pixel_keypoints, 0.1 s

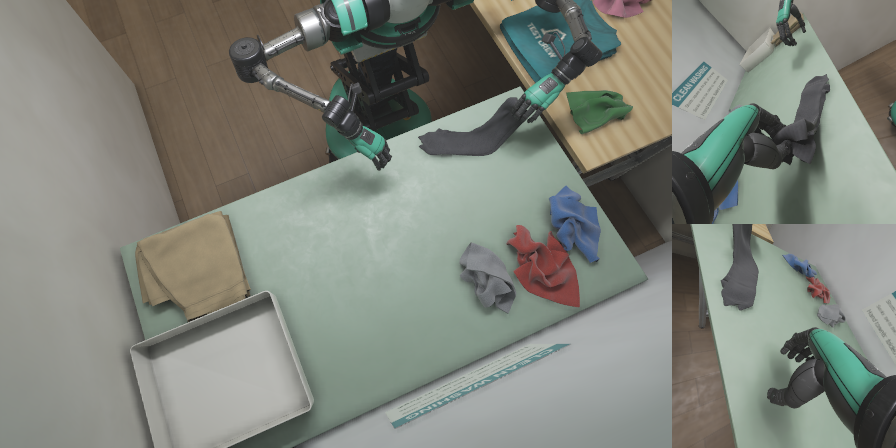R 107 -214 1214, 2 28 96, 93 35 -12, 60, tips 15 9 124, 21 84 126, 4 84 125, -12 85 122, -27 87 109. L 565 -347 1230, -11 37 92, 78 -54 31, 0, tips 17 -48 120, 22 -62 126, 4 -60 125, -12 -55 122, -28 -57 109. Base. Camera 1206, -2 -29 -96

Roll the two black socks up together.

R537365500521386501547401500t500500500i500500500m500500500r500500500l500499500 L704282477682323478678326477t502479488i498521492m500507496r500500500
